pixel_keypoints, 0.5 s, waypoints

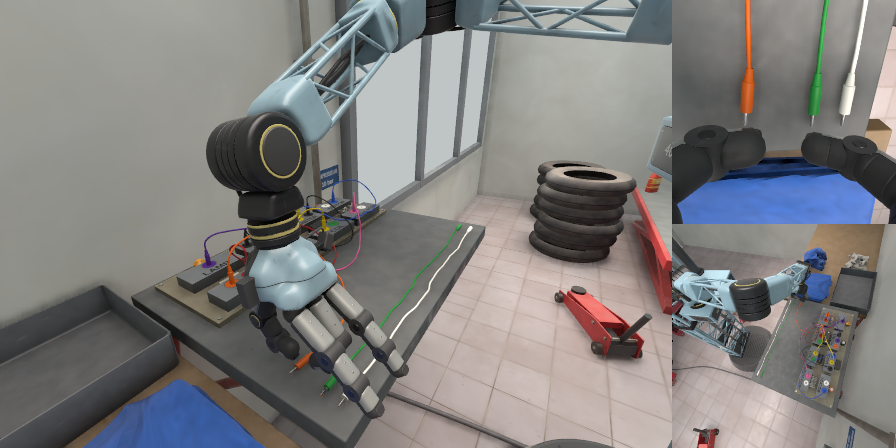R -42 184 432, 16 94 30, 80 6 -60, 23, tips 0 -25 158, 30 124 157, 0 22 160, -30 124 157. Base. Camera 378, -5 -92 -39

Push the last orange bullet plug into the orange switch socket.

R455583606463683589477695603t500505500i500500500m500493500r500500500 B500500500
